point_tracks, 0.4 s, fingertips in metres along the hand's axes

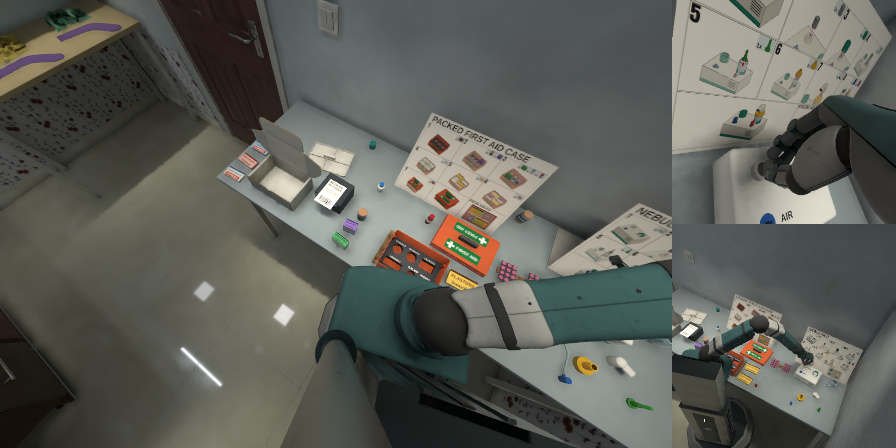R 823 202 679, -1 43 90, 99 -13 8, 7, tips 15 35 124, 24 54 125, 6 59 125. Base. Camera 822, 0 -40 -92
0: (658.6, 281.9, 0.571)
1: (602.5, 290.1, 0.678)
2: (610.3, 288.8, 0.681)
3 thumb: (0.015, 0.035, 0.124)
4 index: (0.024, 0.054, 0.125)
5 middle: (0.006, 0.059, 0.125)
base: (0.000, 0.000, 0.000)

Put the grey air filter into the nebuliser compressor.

0: (657.8, 281.0, 0.572)
1: (603.7, 290.0, 0.678)
2: (609.6, 288.9, 0.680)
3 thumb: (0.015, 0.047, 0.120)
4 index: (0.022, 0.049, 0.123)
5 middle: (0.006, 0.051, 0.121)
